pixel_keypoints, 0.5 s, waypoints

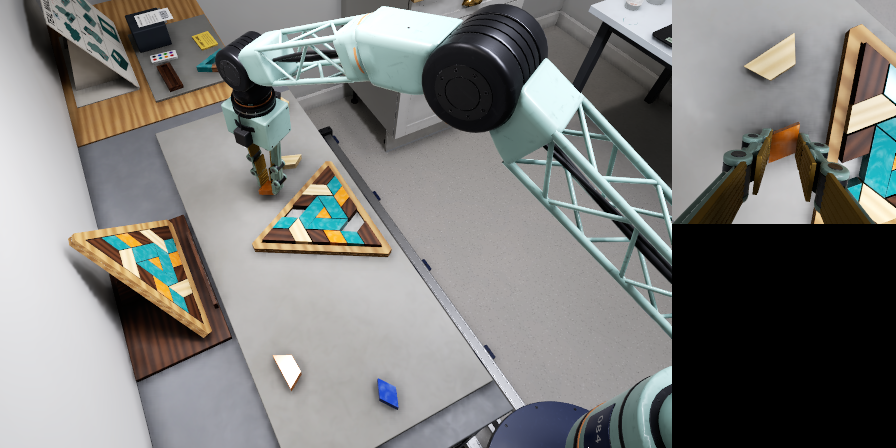R -165 -109 1141, 1 58 81, 84 43 -32, 32. Base. Camera 926, -1 -58 -81

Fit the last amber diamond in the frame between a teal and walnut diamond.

R441388442440437446455448448 B500501500
